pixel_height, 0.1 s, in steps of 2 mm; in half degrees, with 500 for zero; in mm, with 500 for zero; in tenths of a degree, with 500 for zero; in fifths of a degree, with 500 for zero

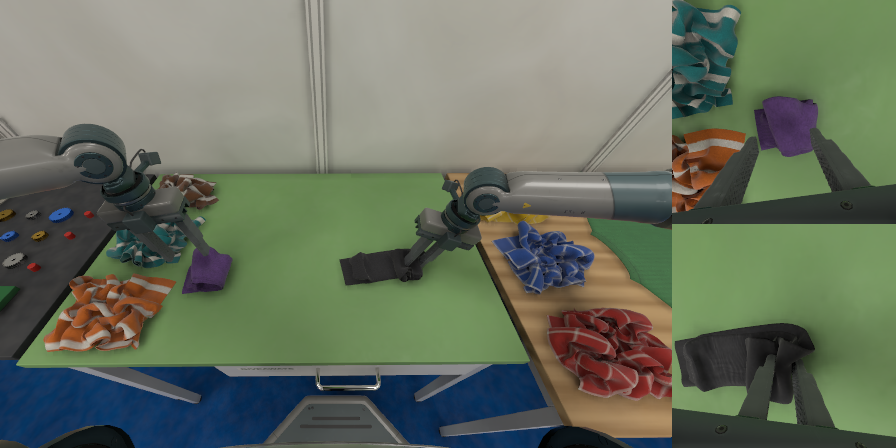R 206 551 361, -27 96 4, 95 27 -13, 23. L -341 466 331, 8 100 1, 99 -8 14, 70. Base. Head 0 48. Camera 1371, 0 75 67, 100 0 0

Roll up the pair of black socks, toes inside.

R411260410500500504495 L186251453 B500500500
